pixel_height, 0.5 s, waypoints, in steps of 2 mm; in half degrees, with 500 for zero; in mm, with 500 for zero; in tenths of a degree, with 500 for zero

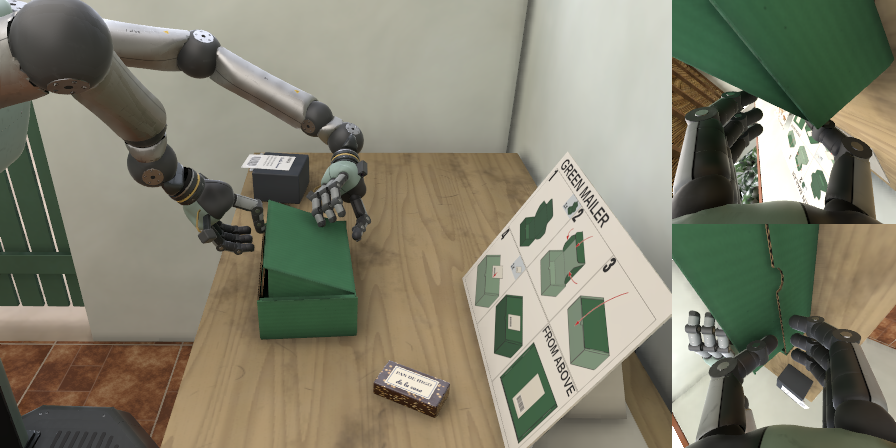R -156 585 983, 58 74 33, -78 62 -2, 14, tips 0 -16 143, 23 15 146, 0 15 146, -23 15 146. L 14 587 1016, -2 33 -94, 68 70 23, 49, tips 0 34 145, 23 -38 148, 0 -33 146, -23 -33 147. Base. Camera 1465, 0 50 87, 100 0 0

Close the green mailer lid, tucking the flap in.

R243218465499500535504t500498501i500502501m500502501r500502500 L343229431500509475501t500500500i500513498m500499500r500500500 B500500500
